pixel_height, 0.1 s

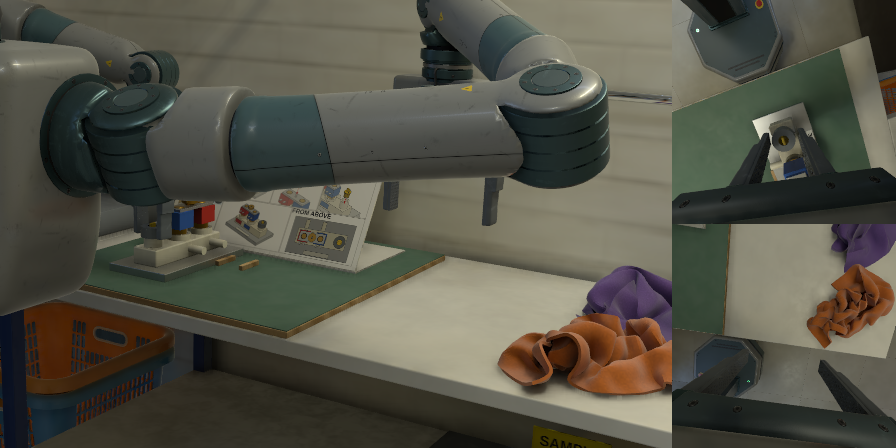R 143 275 1298, 0 100 0, 86 0 -51, 128. L -292 409 1677, 0 100 0, -74 0 67, 50. Base. Camera 495, 1 23 97, 100 -4 0

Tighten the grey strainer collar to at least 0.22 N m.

R438206220500500500500 L152228086500430500500
